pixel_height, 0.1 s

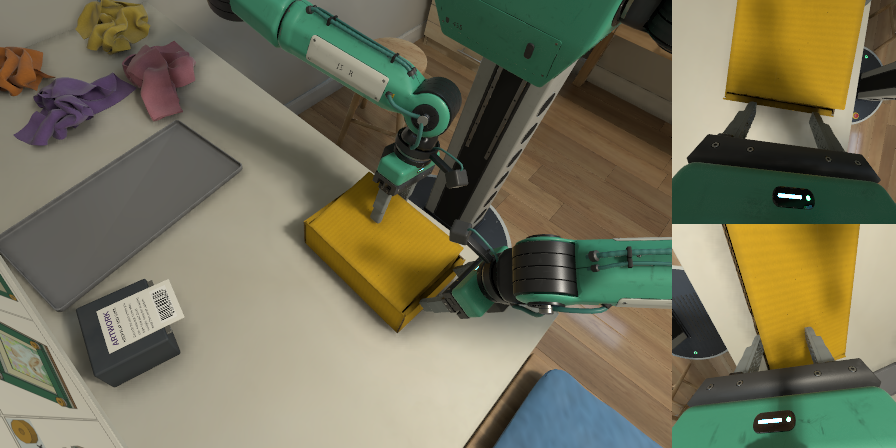R 127 610 446, -17 97 -18, -70 -24 -67, 60. L 213 627 297, -29 90 31, 73 0 68, 79. Base. Camera 710, 4 83 55, 100 -5 0

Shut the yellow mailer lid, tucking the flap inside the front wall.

R388209093517500483499 L443289074498500499501 B500500500
